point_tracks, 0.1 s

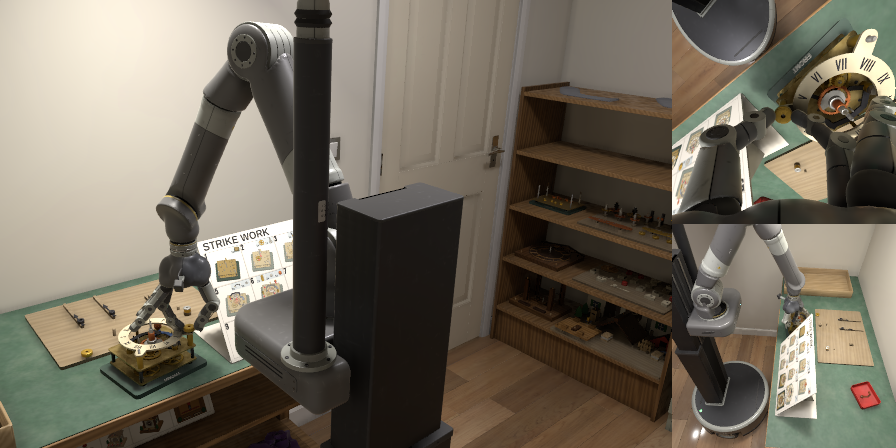R -340 226 1449, -3 94 35, -100 -2 -3, 20, tips 0 -24 176, 30 115 165, 0 20 178, -30 115 165. Base. Camera 842, 3 -94 -35
0: (184.5, 273.7, 1.406)
1: (196.2, 321.1, 1.449)
2: (178.7, 320.9, 1.448)
3: (0.000, -0.024, 0.176)
4: (0.030, 0.115, 0.165)
5: (0.000, 0.020, 0.178)
6: (-0.030, 0.115, 0.165)
base: (0.000, 0.000, 0.000)

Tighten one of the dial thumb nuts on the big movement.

0: (184.8, 274.0, 1.408)
1: (192.0, 322.5, 1.445)
2: (182.9, 320.0, 1.455)
3: (0.000, -0.018, 0.174)
4: (0.030, 0.117, 0.164)
5: (0.000, 0.009, 0.174)
6: (-0.030, 0.117, 0.164)
